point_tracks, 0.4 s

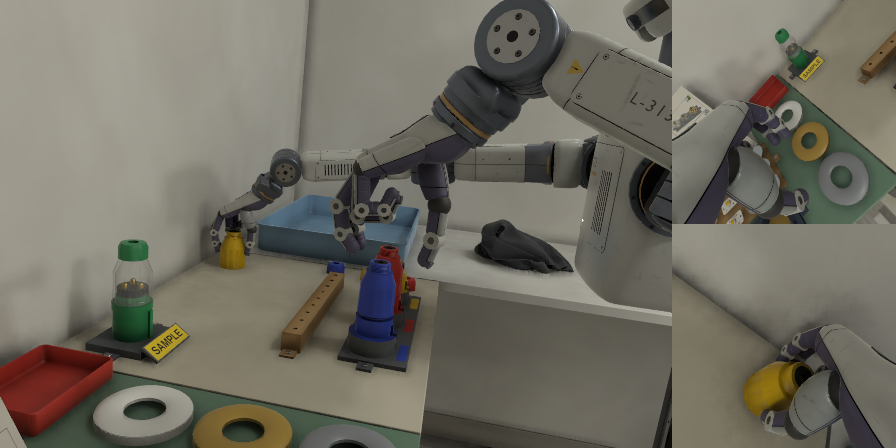R -234 54 1276, -10 97 22, -98 -14 17, 51, tips 15 14 125, 24 79 126, 6 80 125, -10 40 64, -21 39 58. L 55 23 567, -10 97 22, 89 18 -42, 60, tips 15 -10 124, 24 -84 125, 6 -84 125, -10 -40 66, -22 -39 59. Camera 1171, 9 -97 -21
0: (235.4, 194.8, 1.250)
1: (247.1, 248.9, 1.270)
2: (217.5, 244.4, 1.282)
3: (0.015, 0.014, 0.125)
4: (0.024, 0.079, 0.126)
5: (0.006, 0.080, 0.125)
6: (-0.010, 0.040, 0.064)
7: (-0.021, 0.039, 0.058)
10: (403.8, 125.6, 0.541)
11: (427.1, 253.7, 0.550)
12: (353.7, 238.0, 0.584)
13: (0.015, -0.010, 0.124)
14: (0.024, -0.084, 0.125)
15: (0.006, -0.084, 0.125)
16: (-0.010, -0.040, 0.066)
17: (-0.022, -0.039, 0.059)

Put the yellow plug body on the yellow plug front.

0: (236.6, 190.0, 1.248)
1: (244.9, 243.9, 1.269)
2: (221.7, 240.5, 1.277)
3: (0.018, 0.046, 0.117)
4: (0.023, 0.060, 0.122)
5: (0.006, 0.063, 0.121)
6: (-0.010, 0.040, 0.060)
7: (-0.020, 0.040, 0.055)
10: (403.9, 125.4, 0.541)
11: (427.2, 253.5, 0.550)
12: (353.7, 237.8, 0.584)
13: (0.015, -0.009, 0.124)
17: (-0.021, -0.039, 0.059)
